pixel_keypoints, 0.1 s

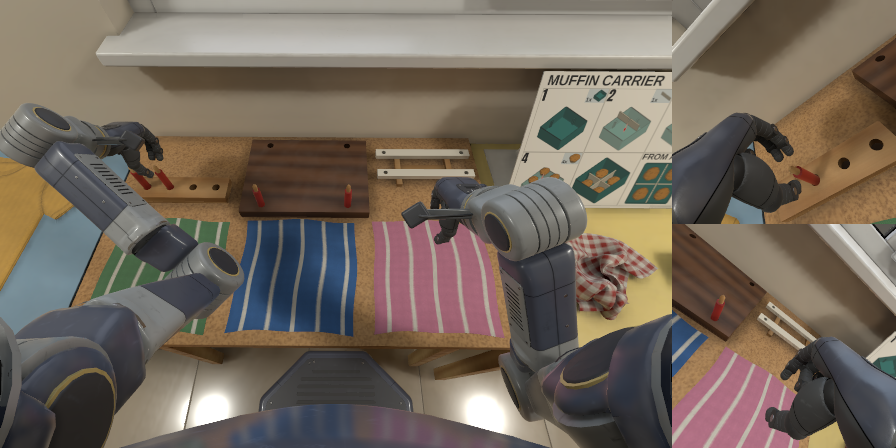R 177 0 539, 0 50 87, 1 -87 50, 23, tips 15 20 125, 15 74 125, 6 44 74, -10 40 66, -21 39 60. L -398 -130 663, 0 45 89, -1 89 -45, 30, tips 15 -24 125, 24 -69 126, 6 -70 125, -10 -40 66, -21 -40 59. Base. Head 0 60. Camera 622, 0 -50 -87

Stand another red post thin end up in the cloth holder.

R623436500601517498597481503t500500500i500500500m500500500r500500500l500500500 L289363538320428539323412525t500491500i500510500m500509500r500500500l500500500
